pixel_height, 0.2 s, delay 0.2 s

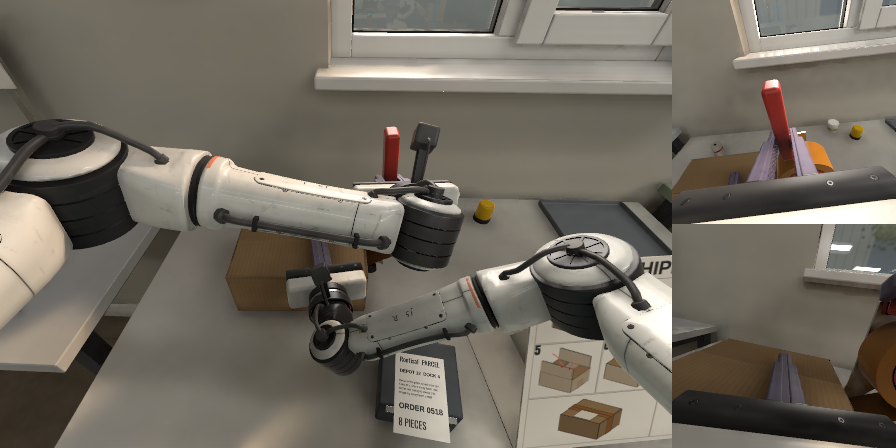R -39 447 454, -16 10 98, 99 0 16, 0. L 91 315 447, 3 42 91, 100 -4 -2, 23. Base. Head 0 43. Camera 575, 0 68 73, 100 0 0

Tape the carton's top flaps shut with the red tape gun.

R316237114495500499501 L382164293500499499477 B500500500
